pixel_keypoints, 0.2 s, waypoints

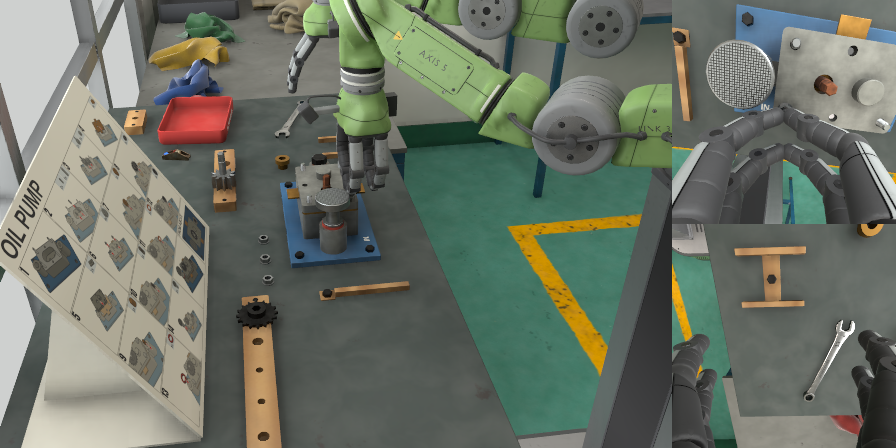R -11 -273 1339, 2 84 54, -99 9 -10, 126, tips 18 -74 147, 18 74 146, -18 74 147, -18 -75 147. L 38 -61 1041, 1 84 54, -25 -52 82, 0, tips 19 6 146, 18 -7 146, -18 -5 146, -18 5 146. Base. Camera 606, -2 -84 -54

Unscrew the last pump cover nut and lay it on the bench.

R492191500t500500499i500500500m500501500r500500500 L524325503520432503526442503t500478487i500532480m500530480r500469480 B500500500
